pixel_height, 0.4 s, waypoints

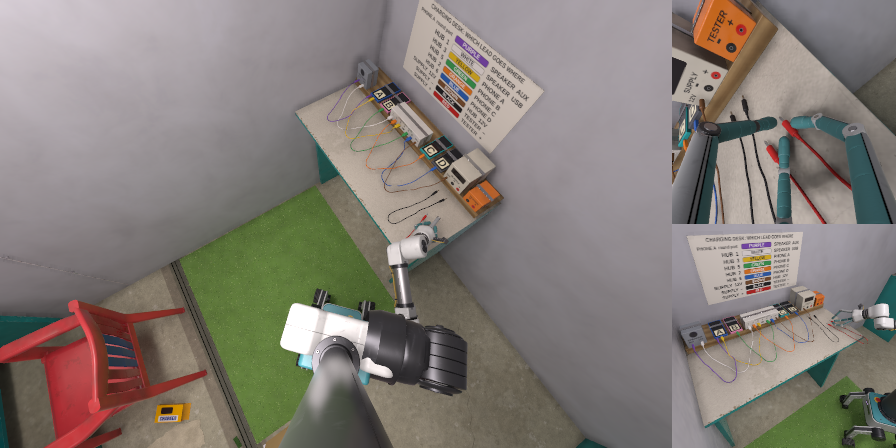R 424 1119 436, 51 64 57, -43 76 -48, 21, tips 0 -17 200, 14 8 200, -15 9 199. Base. Camera 1142, -1 93 36, 100 1 0

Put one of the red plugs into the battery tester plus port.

R432224012500500500488t500506500i495497500m504497500 B500500500
